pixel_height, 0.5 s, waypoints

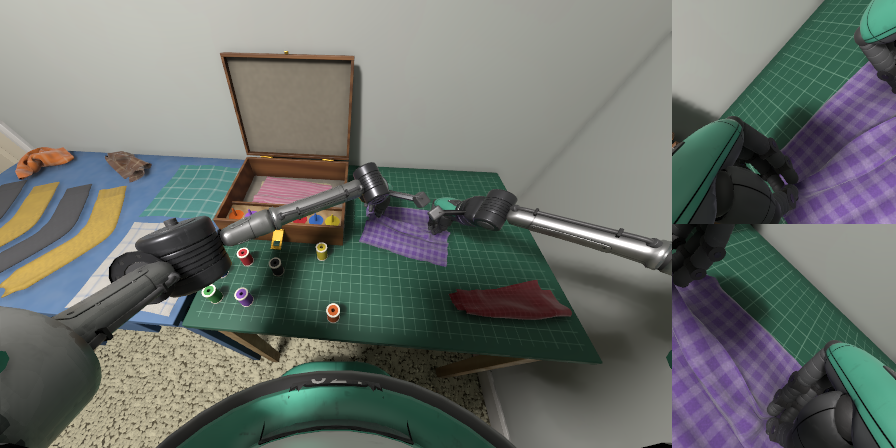R 281 518 391, -2 100 1, -5 -1 100, 0, tips 15 34 124, 21 48 125, 4 47 125, -13 47 122, -28 49 109. L 125 491 421, 2 100 0, -38 0 -93, 0, tips 15 -42 122, 21 -56 124, 4 -56 125, -12 -53 122, -28 -55 110. Base. Head 0 48. Camera 549, 0 79 61, 100 0 0

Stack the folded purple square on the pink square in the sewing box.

R434223047500498501500t501508497i499494497m500498499r500500500l500500500 L379211061500500500500t500499500i500502499m500500499r500500500l500500500 B500500500
